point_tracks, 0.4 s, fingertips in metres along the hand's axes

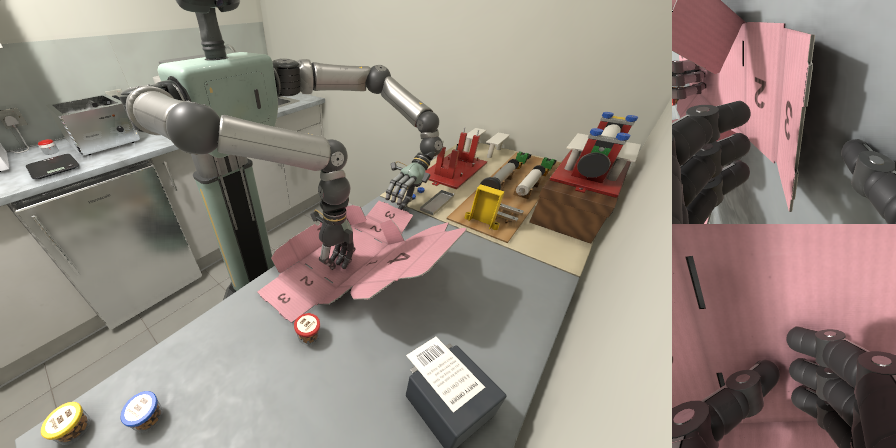R -1 108 849, 1 82 57, 70 -41 59, 6, tips 0 -12 145, 23 11 147, 0 11 147, -23 11 147. L 211 -75 1029, -52 85 -8, 45 36 82, 61, tips 0 49 146, 23 -31 146, 0 -30 146, -23 -31 146. Base. Camera 613, -4 -80 -59
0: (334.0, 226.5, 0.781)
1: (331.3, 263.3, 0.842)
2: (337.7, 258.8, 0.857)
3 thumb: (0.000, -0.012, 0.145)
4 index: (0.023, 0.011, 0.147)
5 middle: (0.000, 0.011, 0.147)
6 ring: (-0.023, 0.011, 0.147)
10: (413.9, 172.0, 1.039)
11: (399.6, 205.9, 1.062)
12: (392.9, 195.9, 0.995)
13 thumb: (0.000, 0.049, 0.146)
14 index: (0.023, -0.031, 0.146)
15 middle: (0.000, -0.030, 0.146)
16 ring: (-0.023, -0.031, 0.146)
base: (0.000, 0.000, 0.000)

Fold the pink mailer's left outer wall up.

0: (334.2, 230.6, 0.792)
1: (330.0, 267.7, 0.849)
2: (338.9, 261.4, 0.871)
4 index: (0.023, 0.027, 0.152)
5 middle: (0.000, 0.022, 0.151)
6 ring: (-0.023, 0.019, 0.150)
10: (412.3, 175.0, 1.034)
11: (397.8, 208.7, 1.055)
12: (391.4, 199.7, 0.993)
13 thumb: (0.000, 0.036, 0.145)
14 index: (0.023, -0.035, 0.146)
15 middle: (0.000, -0.035, 0.146)
16 ring: (-0.023, -0.035, 0.146)
base: (0.000, 0.000, 0.001)
